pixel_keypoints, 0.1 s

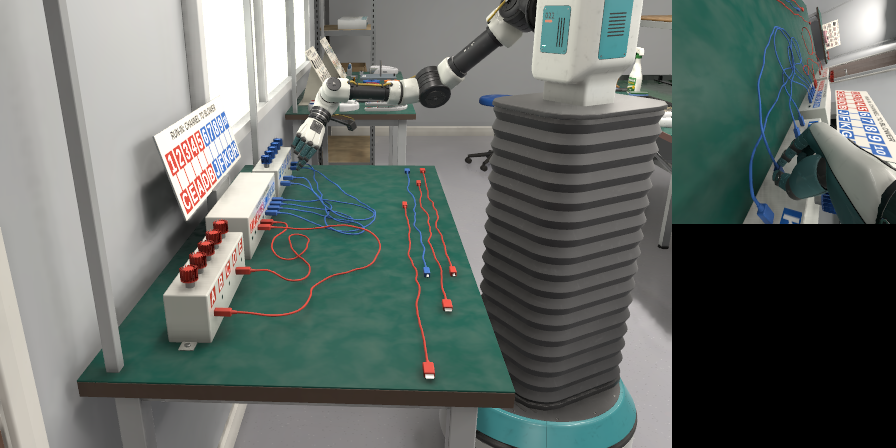R -108 -175 1782, -52 81 27, 6 35 -94, 0, tips 16 37 124, 16 58 126, 7 45 63, -10 43 56, -22 42 51. Base. Camera 507, -1 -94 -35

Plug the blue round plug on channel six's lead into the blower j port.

R484359500463409502463413498t501517494i503481493m500500500r500500500l500500500 B500500500
